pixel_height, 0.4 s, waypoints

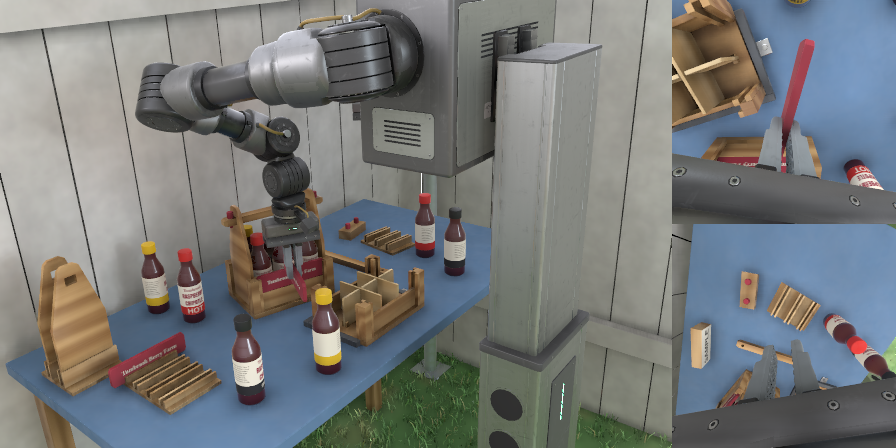R 81 460 1698, 0 100 0, 99 0 -13, 18. L -121 600 1242, 0 100 0, -95 0 -30, 7. Base. Camera 741, -2 37 93, 100 5 0

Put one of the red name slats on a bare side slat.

R375144281 L326253151501576500493 B500500499
